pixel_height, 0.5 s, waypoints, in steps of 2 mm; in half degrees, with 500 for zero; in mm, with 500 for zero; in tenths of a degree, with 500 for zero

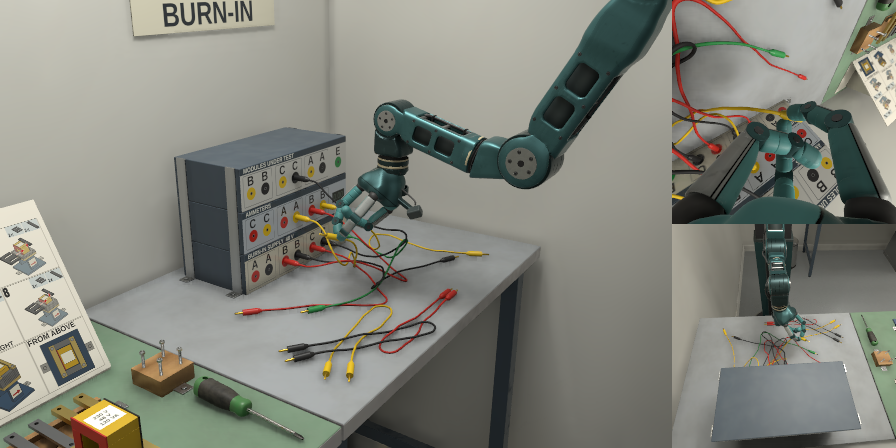R 11 455 1214, -64 74 -20, -71 -67 -22, 19, tips 0 30 106, 11 6 150, -10 6 150. Base. Camera 1441, 0 34 94, 100 1 0

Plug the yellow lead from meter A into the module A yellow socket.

R334230496490501553501t500500501i479488484m521488484 B499500500
